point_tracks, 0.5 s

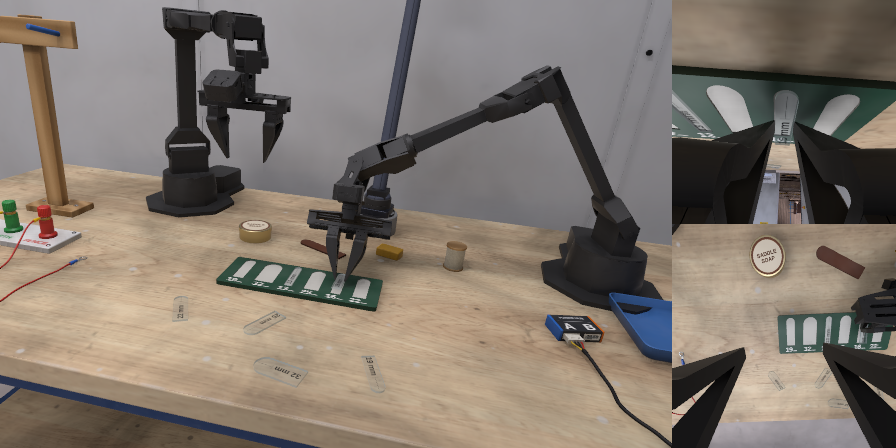R -158 -123 795, -7 93 36, 98 13 -15, 66. L 9 87 799, -18 95 -26, 98 14 -16, 16. Camera 1194, 7 -93 -36
0: (244.4, 81.2, 0.752)
1: (221.2, 150.1, 0.801)
2: (267.9, 155.5, 0.789)
10: (351.6, 208.4, 0.831)
11: (349.9, 274.3, 0.797)
12: (330.0, 271.1, 0.802)

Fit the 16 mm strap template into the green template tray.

0: (244.6, 81.3, 0.752)
1: (221.2, 150.1, 0.802)
2: (267.9, 155.7, 0.789)
10: (351.9, 208.0, 0.832)
11: (349.8, 273.4, 0.796)
12: (330.6, 270.3, 0.801)
